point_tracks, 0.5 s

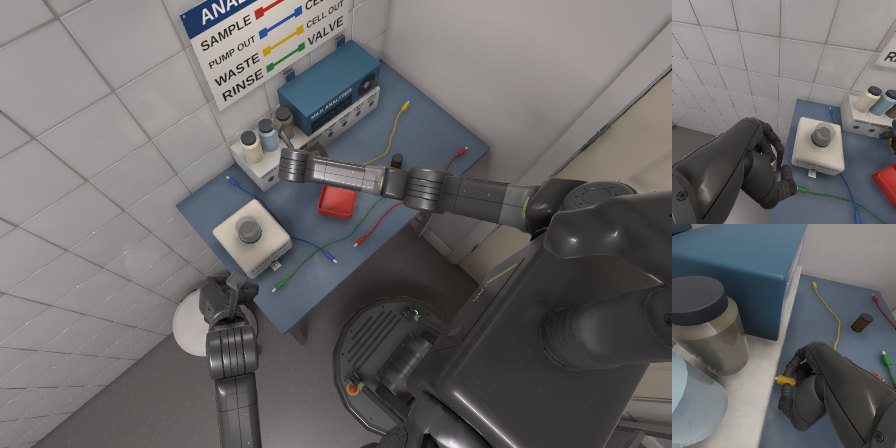R -91 -176 1074, -38 9 92, 81 -45 38, 0, tips 13 40 105, 18 60 107, 6 45 62, -10 43 56, -22 42 51. L -192 118 769, 30 -18 94, 94 21 -26, 9, tips 17 -30 106, 18 -64 108, 6 -44 75, -10 -40 67, -22 -39 60. Base. Camera 958, 1 -38 -93
0: (317.1, 149.7, 0.964)
1: (299.9, 162.5, 1.070)
2: (305.9, 159.7, 1.078)
3: (0.013, 0.040, 0.105)
4: (0.018, 0.060, 0.107)
5: (0.006, 0.045, 0.062)
6: (-0.010, 0.043, 0.056)
7: (-0.022, 0.042, 0.051)
10: (203.7, 303.4, 0.657)
11: (247.0, 282.9, 0.765)
12: (234.4, 279.3, 0.773)
13: (0.017, -0.030, 0.106)
14: (0.018, -0.064, 0.108)
15: (0.006, -0.044, 0.075)
16: (-0.010, -0.040, 0.067)
17: (-0.022, -0.039, 0.060)
base: (0.000, 0.000, 0.000)

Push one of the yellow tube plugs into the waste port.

0: (315.0, 146.2, 0.964)
1: (297.8, 159.2, 1.070)
2: (303.6, 156.4, 1.078)
3: (0.023, 0.066, 0.081)
4: (0.026, 0.027, 0.081)
5: (0.006, 0.045, 0.063)
6: (-0.010, 0.043, 0.055)
7: (-0.021, 0.041, 0.051)
10: (203.4, 303.1, 0.657)
11: (246.7, 282.6, 0.766)
12: (234.2, 279.1, 0.773)
13: (0.017, -0.029, 0.107)
14: (0.017, -0.064, 0.108)
16: (-0.010, -0.041, 0.066)
17: (-0.021, -0.039, 0.059)
